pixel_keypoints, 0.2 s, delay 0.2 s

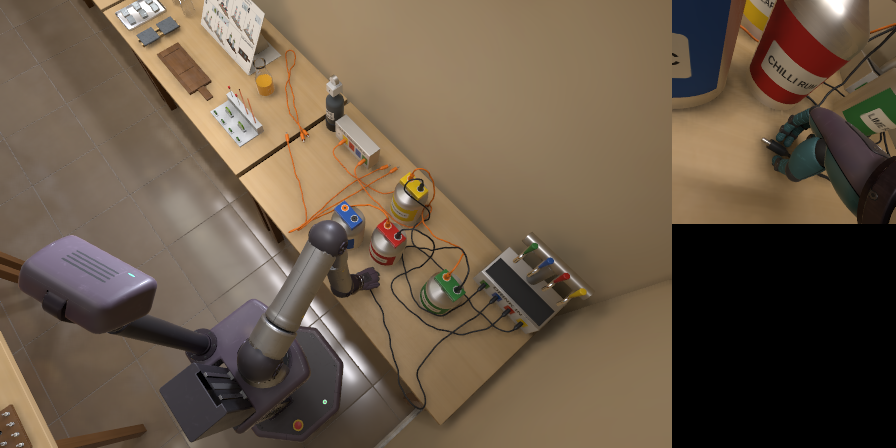R 111 212 1568, -1 34 94, 89 -43 17, 21, tips 15 29 124, 24 65 125, 6 64 124, -10 40 66, -21 39 60. Base. Camera 2332, -1 -37 -93

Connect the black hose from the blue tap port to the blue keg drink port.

R531571502524584502531579501t501509498i499496499m500496499r500500498l500500499 B500500500
